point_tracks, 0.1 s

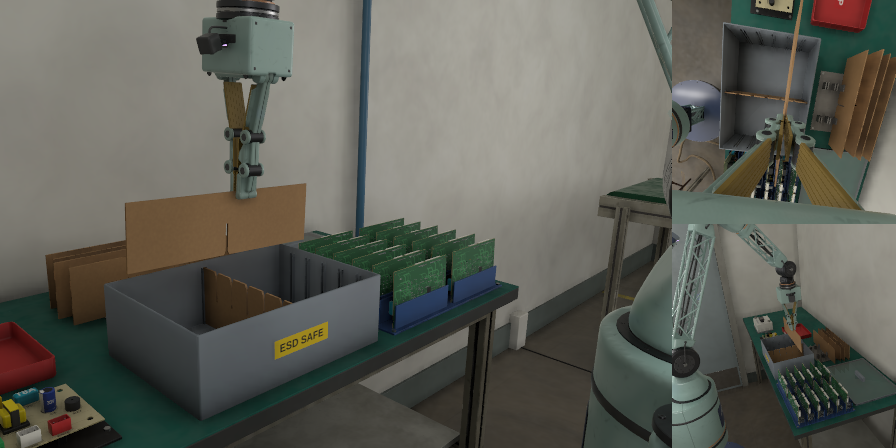R -142 -62 913, -6 97 24, -71 -21 67, 2. Base. Camera 1160, 2 -97 -24
0: (244.6, 103.3, 0.884)
1: (246.8, 184.0, 0.906)
2: (238.2, 181.6, 0.921)
base: (0.000, 0.000, 0.000)

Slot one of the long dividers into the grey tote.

0: (268.9, 105.0, 0.849)
1: (271.2, 189.0, 0.869)
2: (262.6, 187.0, 0.882)
